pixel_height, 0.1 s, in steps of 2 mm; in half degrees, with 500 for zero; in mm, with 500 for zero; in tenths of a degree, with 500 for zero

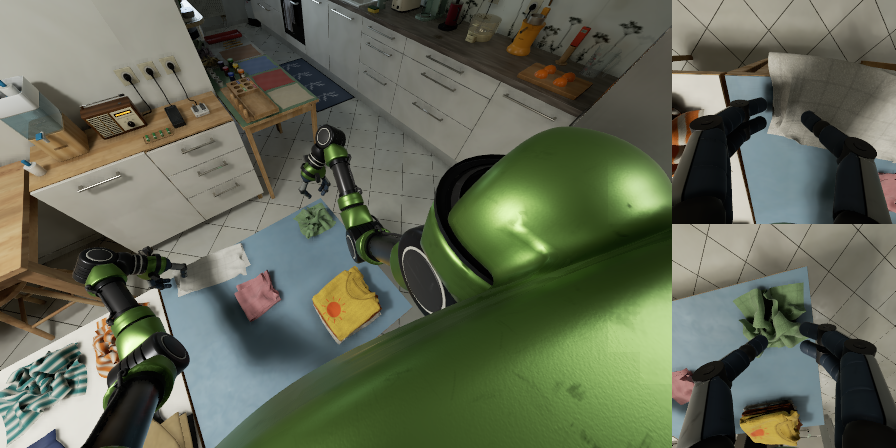R -79 683 569, 0 100 0, 89 0 46, 35, tips 0 -27 146, 12 25 147, -12 25 147. L -577 789 258, 0 100 0, 85 0 52, 37, tips 0 28 146, 12 -27 147, -12 -27 147. Base. Camera 1649, 0 85 53, 100 0 0

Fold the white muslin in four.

R315192483500500500501t500500500i500500500m500499500 L177279421500502500501i500500500m500500500
